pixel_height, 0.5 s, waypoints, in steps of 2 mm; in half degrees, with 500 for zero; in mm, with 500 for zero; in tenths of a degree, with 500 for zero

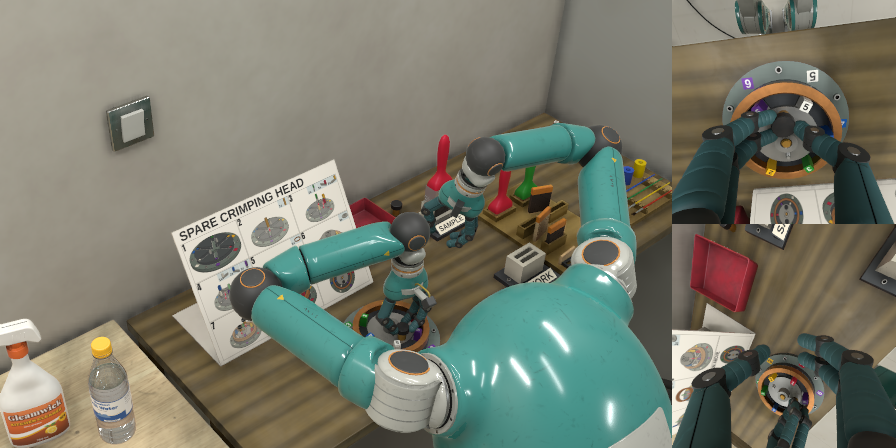R 239 1207 1484, -23 95 21, 90 29 -33, 30, tips 0 -24 145, 12 23 147, -12 23 146. L 153 1304 1314, 0 100 -1, -86 0 -50, 16, tips 0 18 145, 12 -16 146, -12 -14 146. Base. Camera 2172, 1 63 78, 100 -2 0

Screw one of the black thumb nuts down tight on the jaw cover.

R442232482500500500501t500499500i500500500m500500500 L402324434500475500509t500505501i500495500m500494500 B500500500
